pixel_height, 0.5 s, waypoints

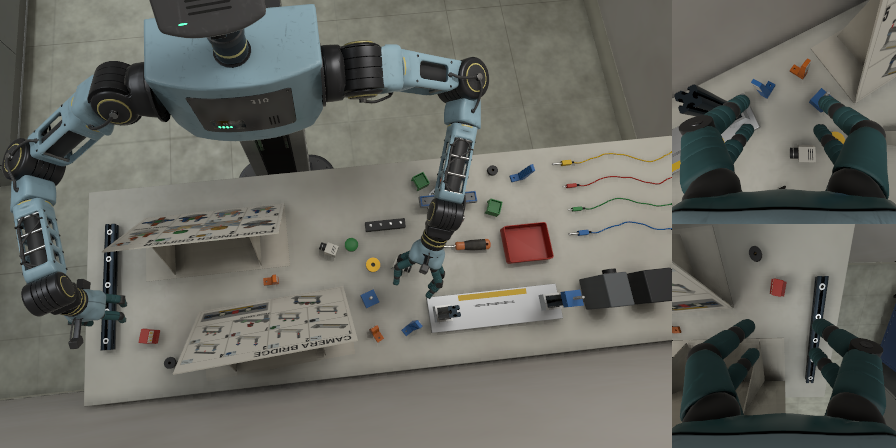R -531 1074 43, 1 99 -12, -100 -1 -10, 59, tips 19 -38 131, 19 37 131, -19 38 131, -19 -37 131. L 212 1152 123, -21 75 -63, -92 6 38, 71, tips 18 44 131, 19 -43 131, -19 -44 131, -19 43 131. Base. Camera 1315, 1 97 24, 100 -1 0

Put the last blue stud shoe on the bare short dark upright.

R105312241t500499500i500501500m500500500r500499500 L372292081496572493501t500501500i500500500m500500500r500501500 B500500500
